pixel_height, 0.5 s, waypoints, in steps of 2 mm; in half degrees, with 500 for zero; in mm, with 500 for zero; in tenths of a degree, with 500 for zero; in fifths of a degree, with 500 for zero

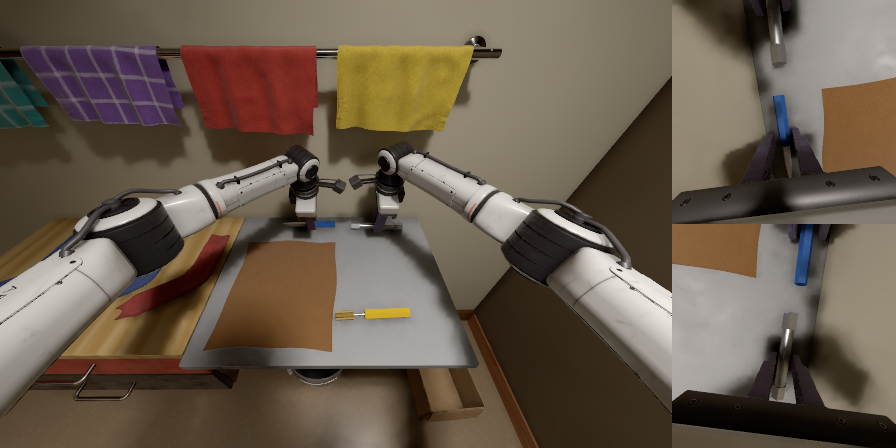R 131 468 522, 1 97 26, 3 -26 97, 28. L -75 465 532, -1 93 35, 1 35 -93, 32. Base. Head 0 42. Camera 1257, 0 67 74, 100 0 0

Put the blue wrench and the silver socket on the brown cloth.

R375225389500500500500 L311222390500500500498 B500500500
